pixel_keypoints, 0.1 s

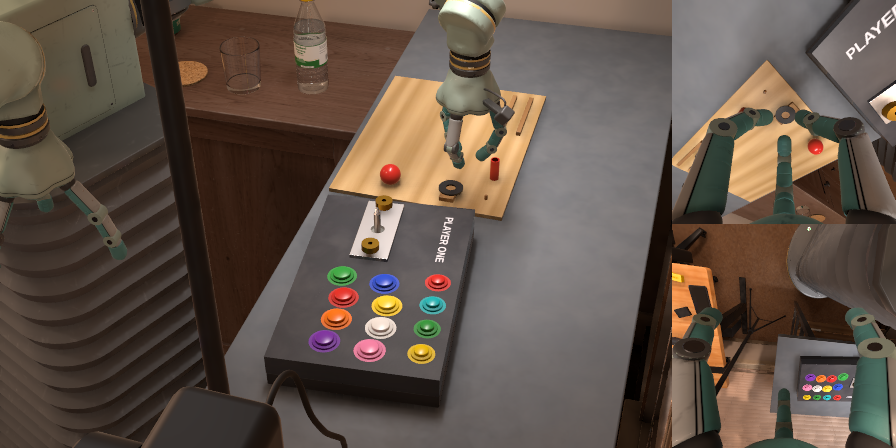R -330 21 1214, 4 79 62, 67 -48 57, 142, tips 0 -82 147, 71 41 147, -71 41 147. L 201 -111 1620, 4 79 62, -51 55 -66, 30, tips 0 23 146, 20 -12 147, -20 -11 146. Base. Camera 1022, -5 -79 -61

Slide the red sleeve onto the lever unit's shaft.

R194398500 L642286512635399510642371514t500500500i500500500m500500500 B500500500
